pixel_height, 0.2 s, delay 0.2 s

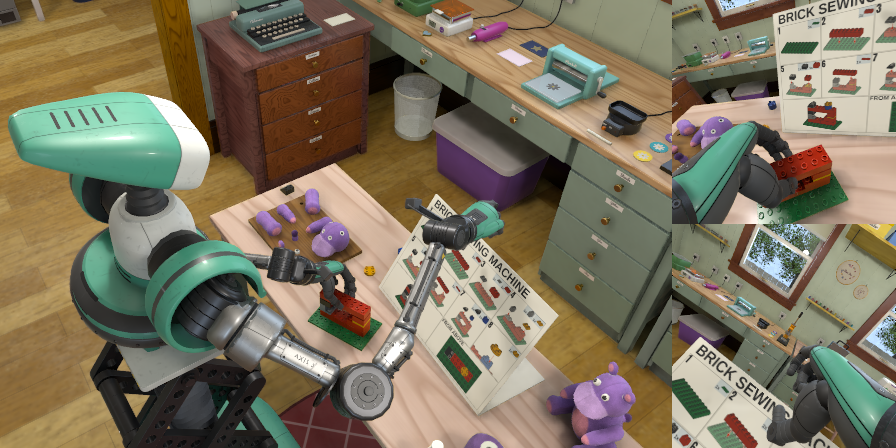R 302 959 978, 23 90 36, 69 -41 59, 28, tips 16 17 107, 16 77 108, 6 44 74, -10 40 66, -21 39 59. L 10 1161 956, 36 91 -19, -54 4 -84, 25, tips 14 -26 124, 24 -65 125, 5 -66 125, -10 -43 56, -22 -42 51. Base. Camera 1254, -1 69 72, 100 1 0

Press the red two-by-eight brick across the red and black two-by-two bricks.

R477230294500500500501t499500500i500500500m500500500r500500500l500500500 L343302077500500501485t506458480i497521492m500520491r500501500l500500500 B500500500
